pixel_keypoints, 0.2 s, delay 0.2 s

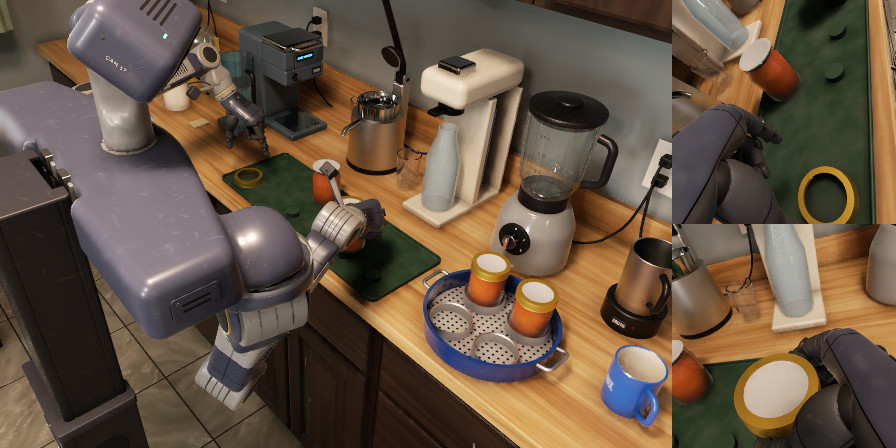R 29 -17 1240, -35 10 93, 90 -24 36, 63, tips 15 8 125, 20 85 125, 3 87 125, -13 84 121, -27 83 109. L -224 -194 1490, -3 81 59, -95 -21 24, 60, tips 15 5 125, 15 -98 126, 6 -43 74, -10 -40 66, -21 -39 60. Base. Camera 841, 2 -80 -60

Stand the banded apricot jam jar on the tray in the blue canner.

R565500442527511454559503447t501527497i500486499m501489499r501495500l500500500 L409351526396410523428416527m500500500r500500500l499500499 B500500500
